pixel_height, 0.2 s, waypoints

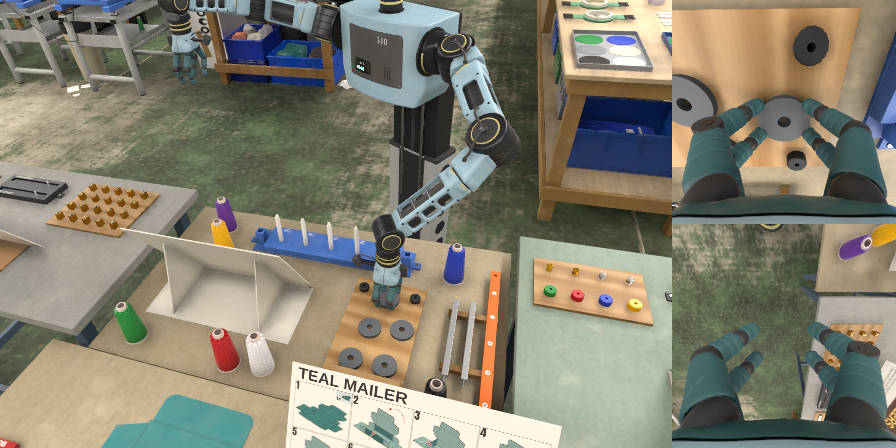R -484 558 1430, 0 100 0, -29 0 -96, 49, tips 19 -33 131, 19 33 131, -19 33 131, -19 -33 131. L 71 945 827, 0 100 0, 34 0 94, 38, tips 19 26 131, 19 -28 131, -19 -27 131, -19 30 130. Base. Camera 968, -4 64 77, 100 7 0

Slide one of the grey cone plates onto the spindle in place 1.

R193075410500499499501t500500500i500500500m500500500r500500500 L387295025500500500485t500489497i500512497m500518495r500488497 B499500500
